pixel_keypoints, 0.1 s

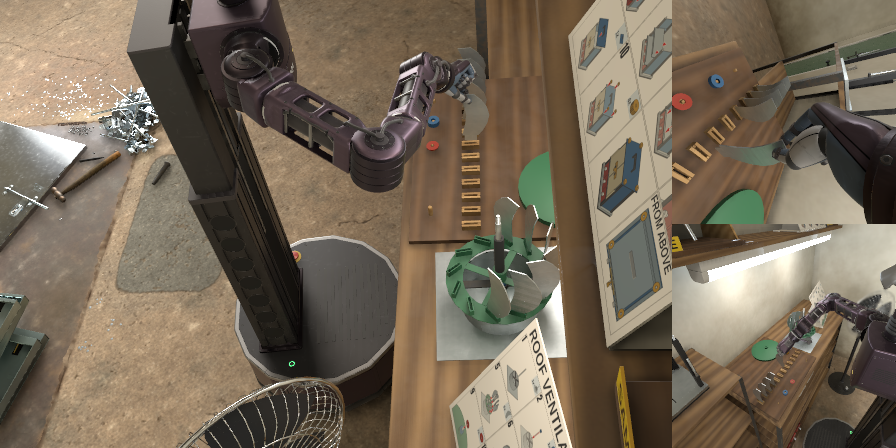R 273 -263 1663, 63 53 56, 13 -79 59, 0, tips 13 33 104, 14 43 105, 6 38 54, -8 35 49, -18 34 44. Base. Camera 1356, -18 -61 -77

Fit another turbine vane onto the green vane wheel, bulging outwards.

R597264463629330463630320463t501507498i501493497m500500500r500499500l500500500 B500500500
